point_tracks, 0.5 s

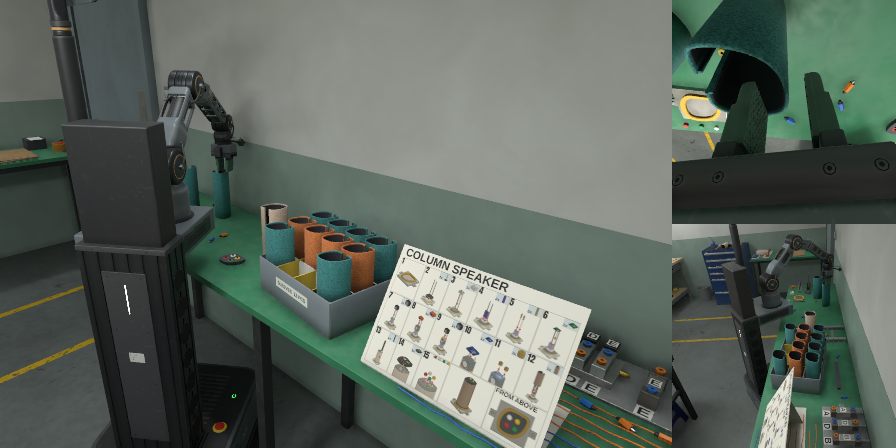R -469 -238 1940, -2 94 35, 91 16 -38, 34. Base. Camera 707, 2 -93 -36
0: (222.1, 138.4, 1.898)
1: (218.8, 166.1, 1.950)
2: (229.2, 167.6, 1.930)
base: (0.000, 0.000, 0.000)

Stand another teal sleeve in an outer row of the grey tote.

0: (222.9, 148.8, 1.914)
1: (222.9, 176.4, 1.960)
2: (226.7, 177.0, 1.953)
base: (0.000, 0.000, 0.001)
